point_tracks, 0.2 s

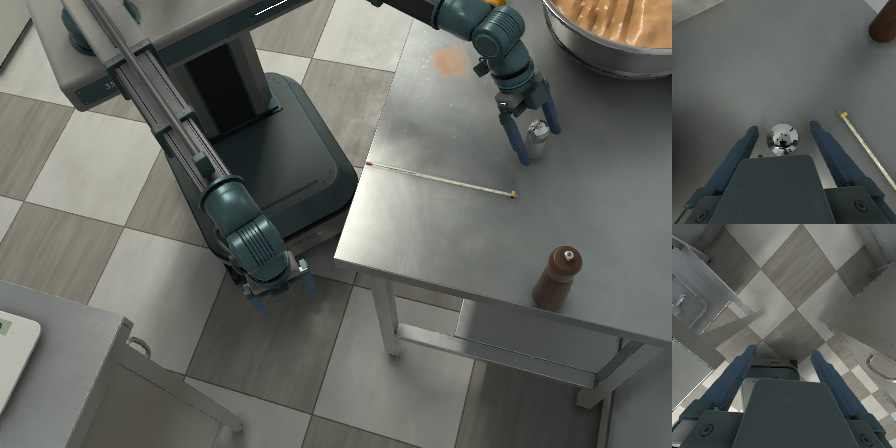R -85 132 1164, 12 43 89, -91 42 -8, 80. L 369 -146 1199, 46 67 59, -69 68 -23, 77. Camera 1093, -12 -43 -90
0: (272.5, 273.3, 1.056)
1: (312.7, 286.2, 1.167)
2: (260.7, 310.4, 1.160)
10: (519.5, 90.1, 1.129)
11: (522.1, 159.9, 1.188)
12: (555.6, 124.7, 1.211)

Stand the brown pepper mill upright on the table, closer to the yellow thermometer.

10: (523.5, 93.9, 1.123)
11: (525.6, 164.7, 1.181)
12: (560.9, 128.7, 1.203)
